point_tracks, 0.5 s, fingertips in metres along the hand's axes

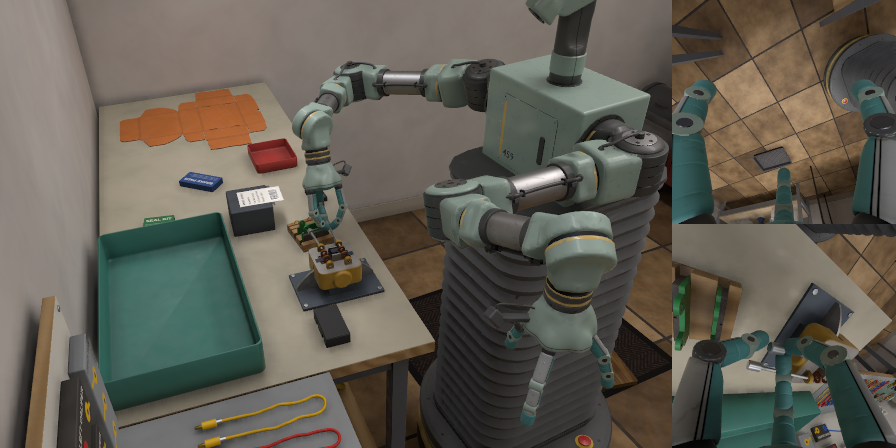R -17 1 1460, 16 97 21, 28 16 -95, 13, tips 0 -27 147, 8 4 145, -7 3 144. L 308 223 884, 4 83 56, -43 -49 76, 142, tips 0 82 147, 71 -41 147, -71 -41 147. Base. Camera 903, -4 -83 -55
0: (319.8, 174.3, 1.435)
1: (326.0, 222.5, 1.475)
2: (329.7, 224.7, 1.444)
3 thumb: (0.000, -0.027, 0.147)
4 index: (0.008, 0.004, 0.145)
5 middle: (-0.007, 0.003, 0.144)
10: (561.5, 314.9, 0.817)
11: (511.2, 341.0, 0.946)
12: (588.9, 417.7, 0.823)
13 thumb: (0.000, 0.082, 0.147)
14 index: (0.071, -0.041, 0.147)
15 middle: (-0.071, -0.041, 0.147)
base: (0.000, 0.000, 0.000)

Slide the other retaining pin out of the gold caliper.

0: (319.7, 174.6, 1.436)
1: (325.2, 222.7, 1.478)
2: (329.3, 225.3, 1.443)
3 thumb: (0.000, -0.030, 0.147)
4 index: (0.010, 0.005, 0.145)
5 middle: (-0.010, 0.005, 0.145)
10: (560.7, 313.4, 0.818)
11: (510.6, 339.7, 0.947)
12: (588.2, 416.1, 0.824)
base: (0.000, 0.000, -0.001)
